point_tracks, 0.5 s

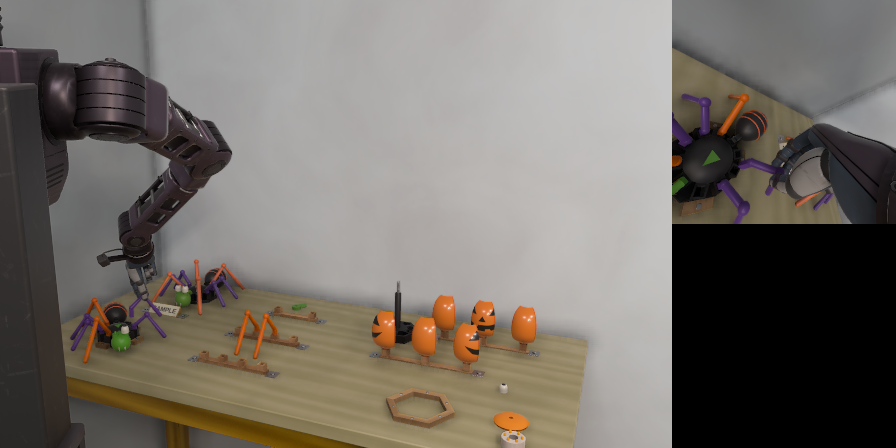R -433 158 1510, 19 93 31, -44 -20 87, 5, tips 13 31 105, 21 48 106, 6 48 105, -9 36 47, -19 35 43. Base. Camera 611, 0 -97 -24
0: (127.1, 244.1, 1.473)
1: (143.4, 295.0, 1.500)
2: (141.2, 291.8, 1.521)
3: (0.013, 0.031, 0.105)
4: (0.021, 0.048, 0.106)
5: (0.006, 0.048, 0.105)
6: (-0.009, 0.036, 0.047)
7: (-0.019, 0.035, 0.043)
base: (0.000, 0.000, 0.000)

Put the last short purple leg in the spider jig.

0: (127.4, 248.4, 1.473)
1: (143.7, 298.4, 1.505)
2: (141.0, 295.8, 1.521)
3: (0.016, 0.042, 0.101)
4: (0.019, 0.040, 0.103)
5: (0.005, 0.043, 0.103)
6: (-0.009, 0.035, 0.048)
7: (-0.018, 0.035, 0.044)
